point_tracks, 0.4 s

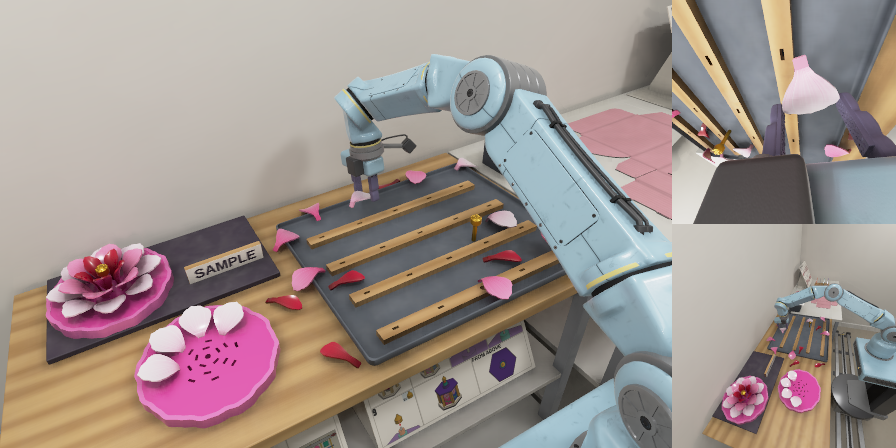R 78 -62 996, 17 87 47, -51 -33 79, 52. Base. Camera 615, -8 -81 -59
0: (364.2, 139.4, 0.940)
1: (382.1, 198.4, 0.967)
2: (362.5, 188.7, 1.025)
base: (0.000, 0.000, 0.000)

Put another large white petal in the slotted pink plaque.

0: (353.0, 136.6, 0.900)
1: (373.1, 196.4, 0.935)
2: (356.2, 186.7, 0.986)
